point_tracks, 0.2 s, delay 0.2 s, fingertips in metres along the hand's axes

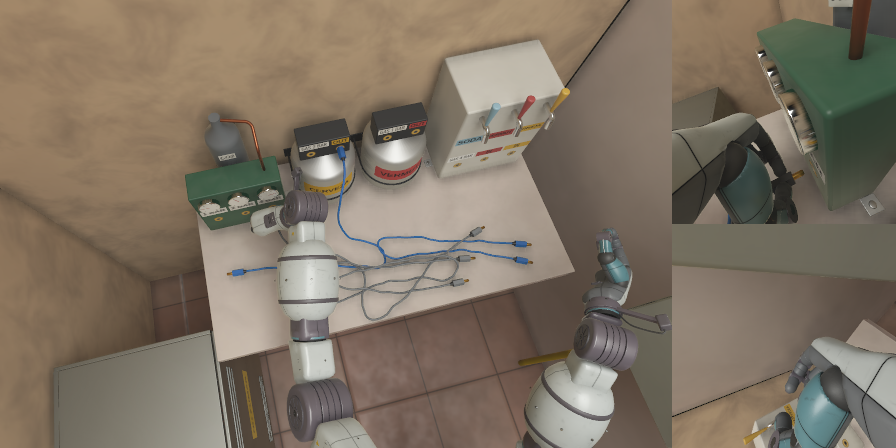R 577 9 946, -10 -99 12, 63 3 77, 17, tips 24 32 133, 25 85 136, 9 54 93. L -173 -2 1266, 7 11 99, 96 -28 -3, 3, tips 25 -40 134, 27 -70 136, 9 -56 78. Base. Camera 1243, 0 -37 -93
0: (615.8, 283.7, 0.931)
1: (604.2, 227.0, 0.932)
2: (607.0, 227.4, 0.960)
3 thumb: (0.024, 0.032, 0.133)
4 index: (0.025, 0.085, 0.136)
5 middle: (0.009, 0.054, 0.093)
10: (265.1, 217.4, 1.147)
11: (278.4, 221.2, 1.266)
12: (270.6, 223.5, 1.267)
13 thumb: (0.025, -0.040, 0.134)
14 index: (0.027, -0.070, 0.136)
15 middle: (0.009, -0.056, 0.078)
base: (0.000, 0.000, 0.000)

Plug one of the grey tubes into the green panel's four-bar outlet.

0: (615.8, 283.8, 0.931)
1: (604.2, 227.1, 0.931)
2: (607.0, 227.5, 0.960)
5 middle: (0.009, 0.054, 0.092)
10: (263.3, 212.9, 1.154)
11: (276.7, 217.0, 1.272)
12: (269.9, 218.9, 1.273)
13 thumb: (0.026, -0.053, 0.128)
14 index: (0.030, -0.057, 0.128)
